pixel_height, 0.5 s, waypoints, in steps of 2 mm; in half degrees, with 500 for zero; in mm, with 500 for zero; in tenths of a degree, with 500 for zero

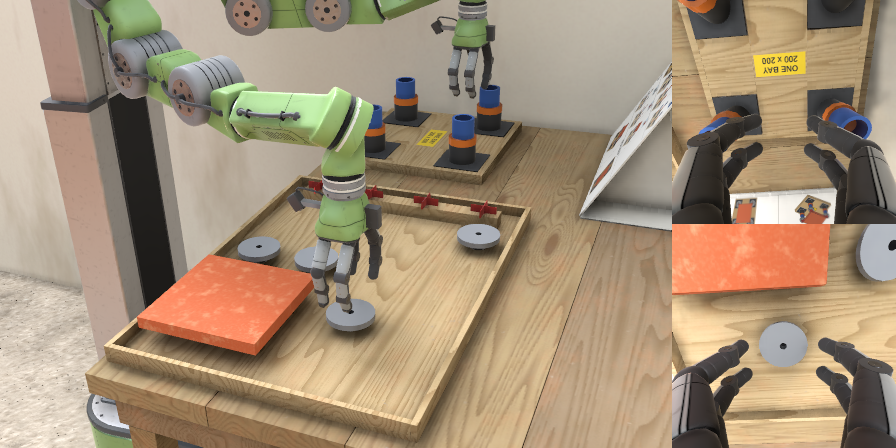R -12 634 1036, 0 100 0, 44 0 90, 77, tips 18 -47 147, 18 46 147, -18 46 147, -18 -47 146. L 264 564 1717, 0 100 0, 51 0 86, 49, tips 18 32 146, 18 -33 146, -18 -33 146, -18 33 147. Base. Camera 1515, -2 46 89, 100 5 0

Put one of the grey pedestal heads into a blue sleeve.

R350310418500499500490t500506500i500494500m500494500r500506500 L470085476500500500499t500500500i500499500m500500500r500500500 B500500500
